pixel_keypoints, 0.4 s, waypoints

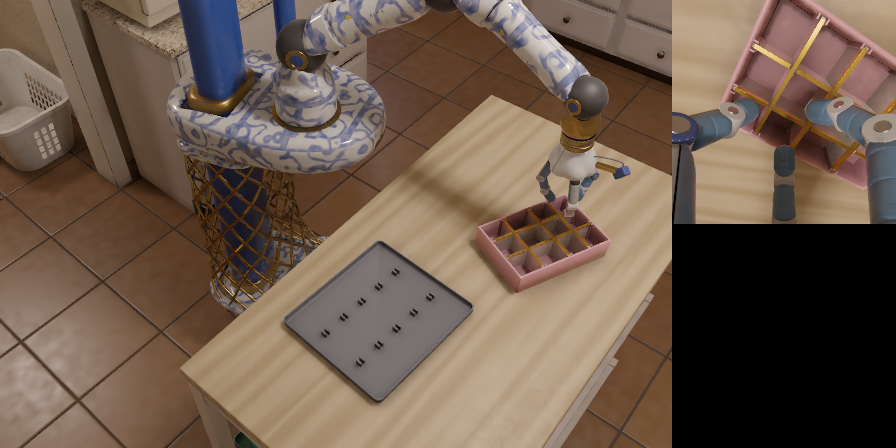R 459 -47 1344, 11 68 73, -90 37 -21, 41, tips 0 -30 147, 24 14 147, -24 14 147. Base. Camera 1085, -2 -67 -74

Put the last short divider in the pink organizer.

R711365498729425490697451491t500493500i508505500m492505500 B500500500
